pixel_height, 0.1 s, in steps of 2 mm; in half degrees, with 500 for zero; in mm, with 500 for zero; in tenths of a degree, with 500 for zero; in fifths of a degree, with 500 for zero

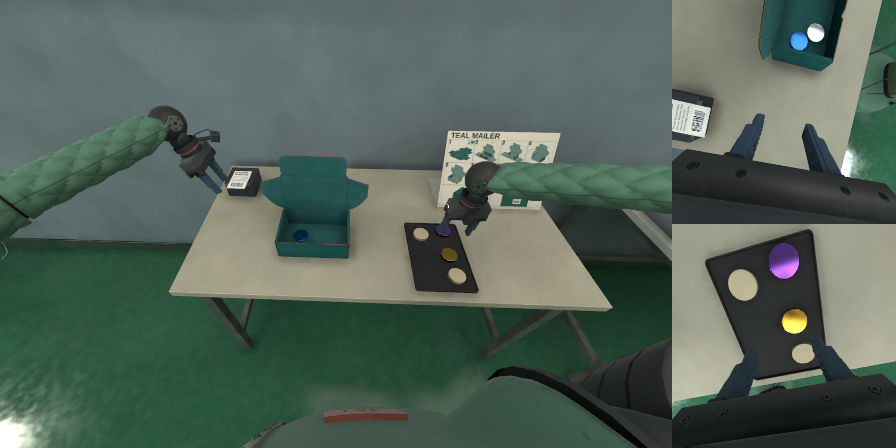R 378 632 530, -1 100 0, 100 1 -4, 70. L -365 530 640, 34 94 -1, -4 0 -100, 51. Base. Head -12 48. Camera 1554, 0 75 66, 100 0 0

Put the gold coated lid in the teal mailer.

R457239439500500499500 L219182512 B500500500
